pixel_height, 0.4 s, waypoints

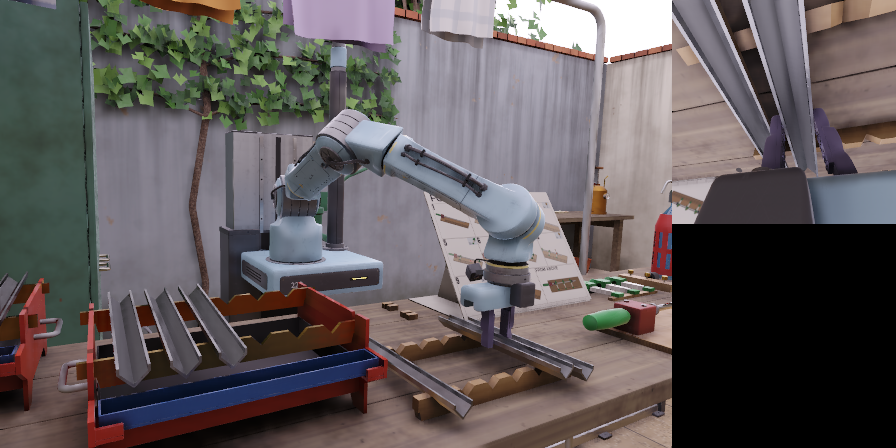R 273 248 693, 0 100 0, -89 0 -46, 28. Camera 295, 0 10 99, 100 -2 0

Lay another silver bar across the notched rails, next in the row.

R486294116500499500472
